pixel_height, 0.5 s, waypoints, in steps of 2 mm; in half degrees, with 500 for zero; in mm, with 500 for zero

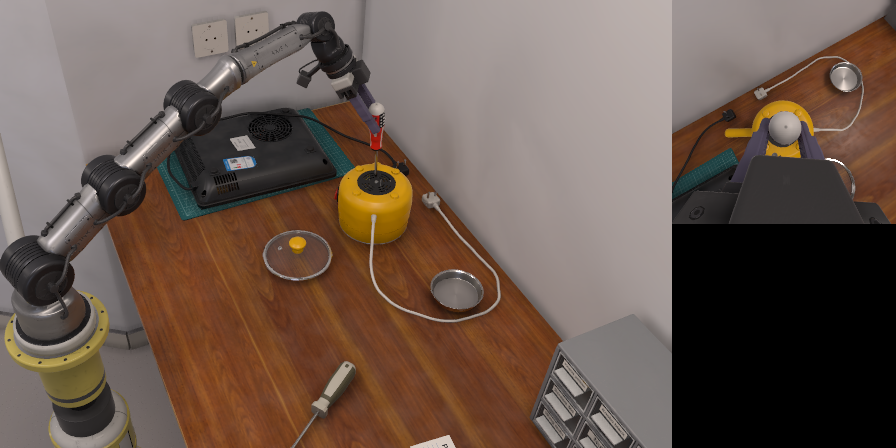R 112 898 1266, 53 85 -4, -18 7 -98, 32. Camera 1934, 2 69 73, 100 -3 0

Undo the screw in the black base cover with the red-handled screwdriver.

R376122516499500499468
